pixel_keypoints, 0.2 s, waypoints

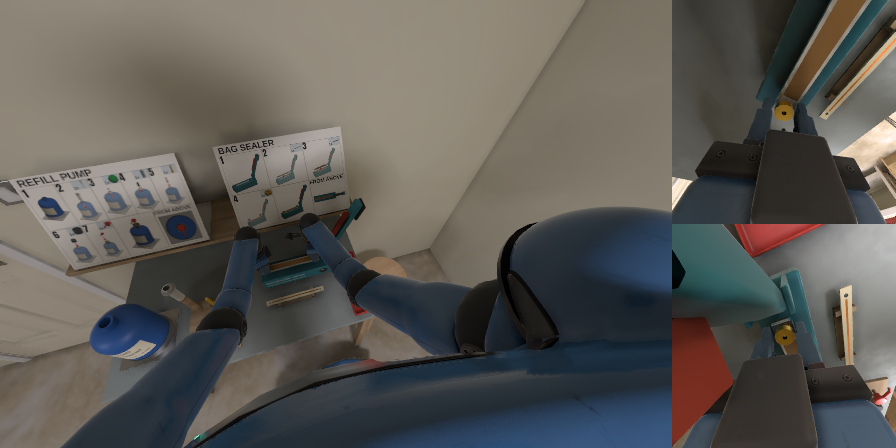R -91 131 973, 0 60 80, 12 80 -59, 33. L -292 179 936, 0 60 80, 56 66 -50, 33. Base. Camera 968, 0 -60 -80

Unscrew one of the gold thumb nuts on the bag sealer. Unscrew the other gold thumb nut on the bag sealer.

R475522500477537500478553500 L420542500430571500425557501 B500500500
